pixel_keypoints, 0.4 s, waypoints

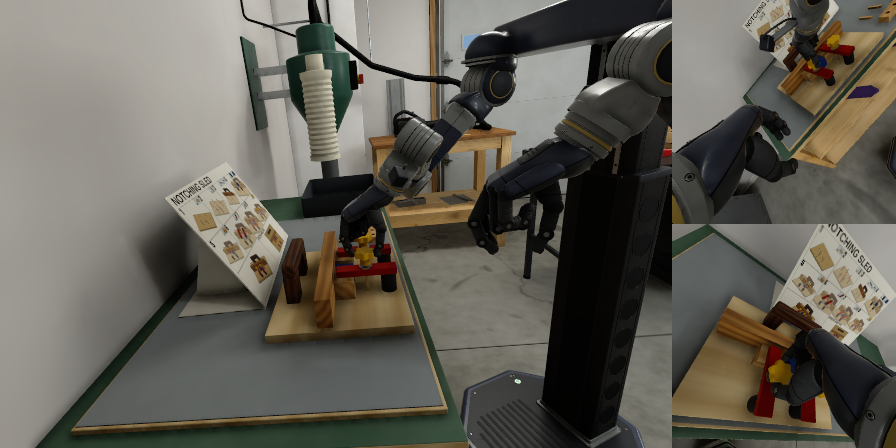R 56 55 711, 10 94 33, -96 1 27, 22, tips 14 20 124, 16 70 125, 6 45 62, -10 43 56, -22 42 51. L 236 24 461, 10 94 33, 94 2 -35, 38, tips 15 -20 124, 24 -73 125, 7 -73 125, -10 -40 66, -21 -39 60. Base. Camera 417, -11 -94 -33

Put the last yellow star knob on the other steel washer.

R521455499538540498514538504t501493500i500508500m500499505r500498503l500499504 L681390501703527500650524503t500500500i500500500r500500500l501500499 B500500500
